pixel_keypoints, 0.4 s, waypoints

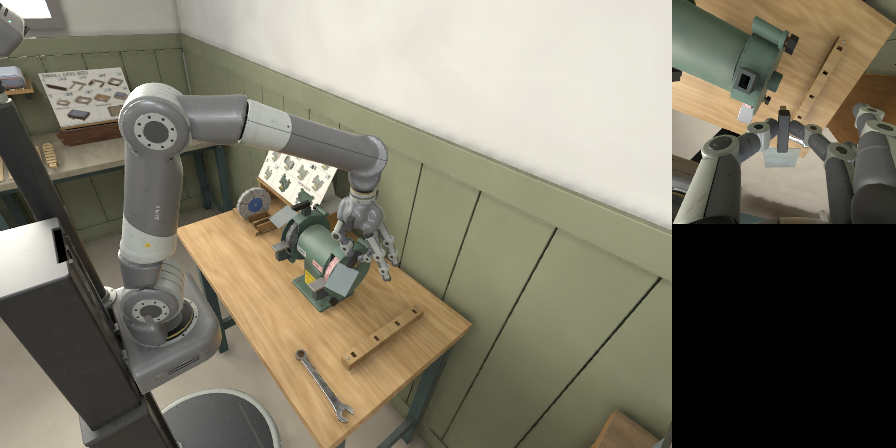R 54 79 892, -4 80 60, 88 32 -36, 10, tips 0 -18 175, 30 98 175, 0 15 177, -30 98 175. Base. Camera 882, 5 -81 -58

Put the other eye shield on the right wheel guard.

R518449520512505516517510516t500517492i500500500m500473487r500500500 B500500500
